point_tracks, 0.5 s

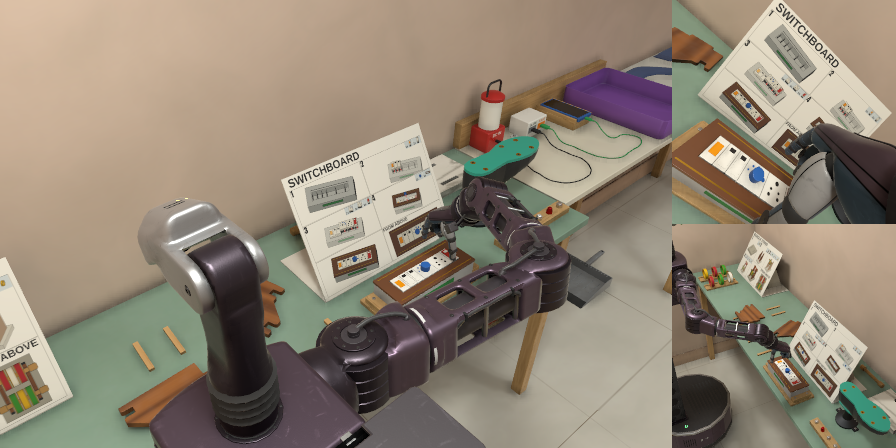R 221 45 1223, 2 80 60, -56 -49 67, 52, tips 13 -5 104, 13 84 105, 5 37 62, -8 33 56, -18 33 49. Base. Camera 1713, -2 -80 -60
0: (442.5, 198.0, 1.151)
1: (448.8, 252.7, 1.198)
2: (426.1, 235.4, 1.247)
3: (0.013, -0.005, 0.104)
4: (0.013, 0.084, 0.105)
5: (0.005, 0.037, 0.062)
6: (-0.008, 0.033, 0.056)
7: (-0.018, 0.033, 0.049)
base: (0.000, 0.000, 0.000)

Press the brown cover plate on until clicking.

done
